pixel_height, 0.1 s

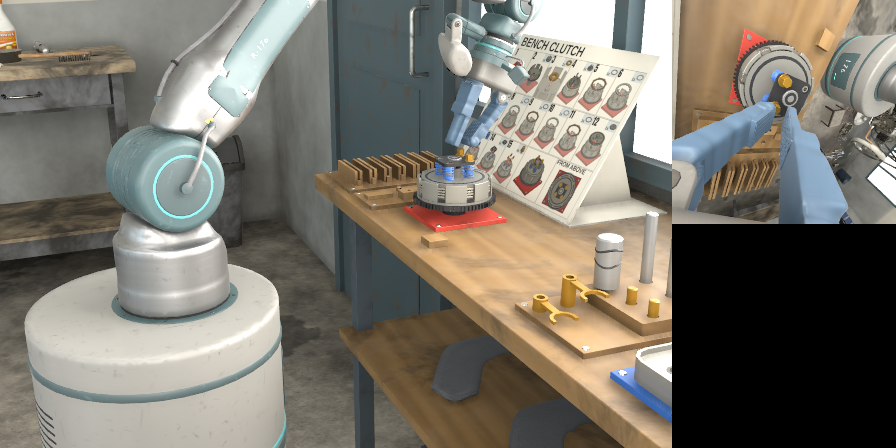R 195 316 1399, -39 91 -16, -83 -42 -36, 13. Base. Camera 437, -1 31 95, 100 3 0

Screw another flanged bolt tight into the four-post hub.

R455139120499447502500 B500500500
